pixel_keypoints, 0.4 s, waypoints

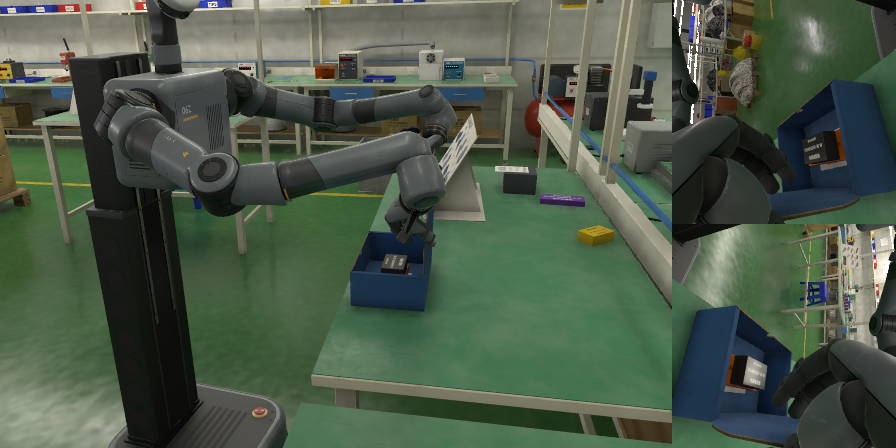R 169 27 1165, 52 56 64, -63 -25 73, 37, tips 17 20 124, 26 73 125, 6 74 125, -15 74 121. L 243 -92 1474, 31 91 -28, 90 -18 39, 39, tips 17 -18 124, 26 -74 125, 6 -74 125, -15 -74 121. Base. Camera 1413, -2 -94 -35

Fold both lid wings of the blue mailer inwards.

R555467500590523503574514496t500505500i499493500m500494500r500495500 L577385500601443498585447502t500494500i499507500m500506500r500505500 B500500500
